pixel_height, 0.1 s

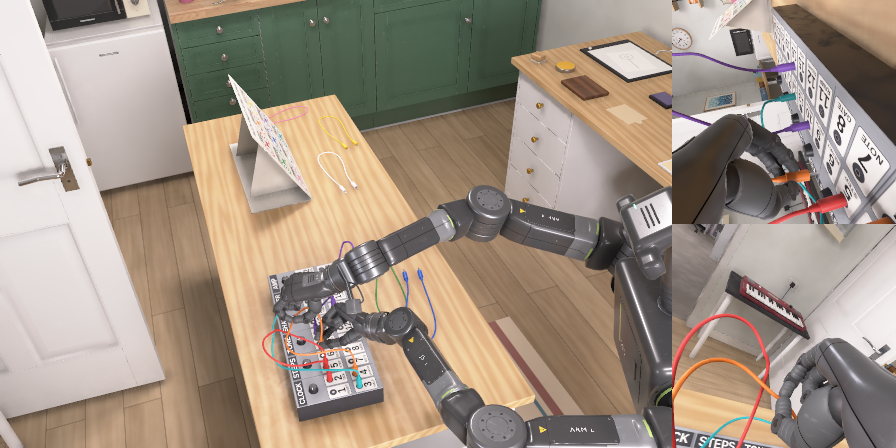R -160 1013 930, -34 94 1, -94 -34 2, 0, tips 18 40 107, 19 52 109, 6 45 63, -10 43 56, -22 42 51. L -101 1108 958, -84 53 -16, 22 7 -97, 4, tips 15 -36 124, 24 -56 125, 6 -53 125, -11 -43 56, -22 -42 51. Base. Camera 1213, -4 63 78, 100 6 0

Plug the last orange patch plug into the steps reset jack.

R291323194t504522484i505481484m500499501r500500500l500500500 L322340102506500496496t502487496i498508497m500506497r500500500l500500500 B500500500
